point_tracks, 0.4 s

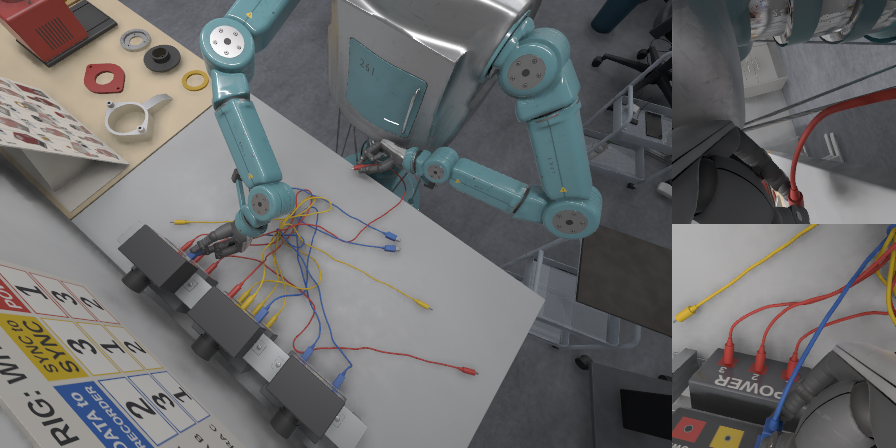R -293 57 689, -94 35 -3, 13 43 89, 2, tips 13 34 124, 16 56 126, 7 45 63. L 73 -162 891, -84 36 41, 22 91 -36, 1, tips 16 -37 124, 17 -59 125, 6 -45 63. Base. Camera 809, 4 -37 -93
0: (251.9, 230.1, 0.693)
1: (196.8, 247.7, 0.680)
2: (201.9, 251.2, 0.699)
3: (0.013, 0.034, 0.124)
4: (0.016, 0.056, 0.126)
5: (0.007, 0.045, 0.063)
10: (400.6, 145.2, 0.842)
11: (361.9, 168.2, 0.887)
12: (360.1, 161.9, 0.895)
13: (0.016, -0.037, 0.124)
14: (0.017, -0.059, 0.125)
15: (0.006, -0.045, 0.063)
base: (0.000, 0.000, 0.000)

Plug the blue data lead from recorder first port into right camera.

0: (249.0, 232.5, 0.691)
1: (193.6, 250.0, 0.677)
2: (198.3, 253.0, 0.695)
3: (0.021, 0.074, 0.103)
4: (0.025, 0.015, 0.100)
10: (400.5, 145.5, 0.842)
11: (361.8, 168.3, 0.887)
12: (360.0, 162.3, 0.895)
13: (0.017, -0.045, 0.121)
14: (0.017, -0.051, 0.122)
